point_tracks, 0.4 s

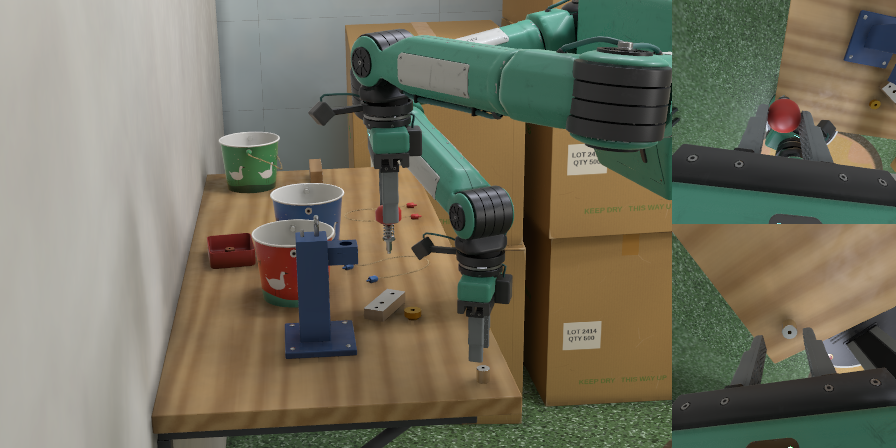R 212 182 1590, 3 95 32, 29 -31 90, 42. L 73 -20 1473, 4 95 31, -5 -31 95, 34. Base. Camera 734, -3 -95 -31
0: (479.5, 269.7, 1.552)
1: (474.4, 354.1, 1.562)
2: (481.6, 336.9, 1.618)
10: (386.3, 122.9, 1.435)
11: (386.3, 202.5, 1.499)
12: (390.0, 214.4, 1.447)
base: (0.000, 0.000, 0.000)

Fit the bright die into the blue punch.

0: (478.2, 269.6, 1.555)
1: (473.2, 353.8, 1.565)
2: (480.4, 336.8, 1.621)
10: (386.2, 122.9, 1.435)
11: (386.6, 203.5, 1.494)
12: (389.6, 213.2, 1.452)
